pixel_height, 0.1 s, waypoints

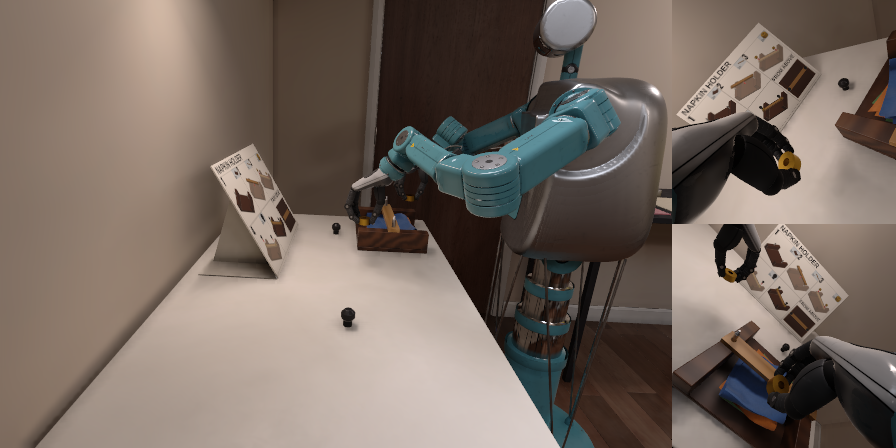R 242 296 1260, 0 100 0, -100 0 2, 20, tips 16 30 123, 24 66 125, 6 65 125. L 89 308 1037, 0 100 0, 94 0 -34, 20, tips 15 -30 124, 24 -65 125, 5 -65 125. Base. Camera 436, 1 30 95, 100 -4 0

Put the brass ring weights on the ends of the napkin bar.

R402187145500501500485t503528489i498485495m500486494 L389204146500503499486t503470488i498515495m500515493 B500500500
